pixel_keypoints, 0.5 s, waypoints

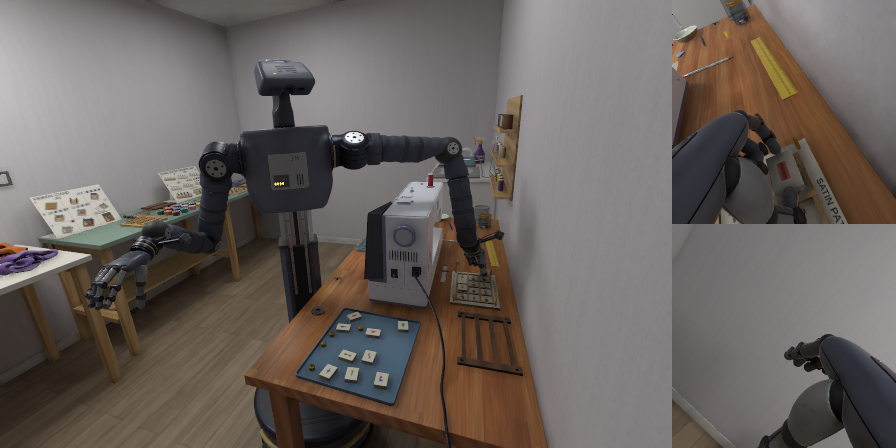R -501 188 768, 1 97 -24, -10 -24 -96, 96, tips 15 -12 123, 21 106 124, 4 106 125, -13 107 122, -28 104 102. L 584 190 1266, 35 92 17, -36 30 -88, 24, tips 17 -20 107, 16 -73 108, 6 -45 62, -10 -43 56, -22 -42 51. Base. Camera 644, -7 -95 -30

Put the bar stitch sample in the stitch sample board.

R296542499t500500500i500500500m500500500r500500500l500500500 L639533504647577510647572499t500496499i500503499m500500501r499500501l501500500 B500500500
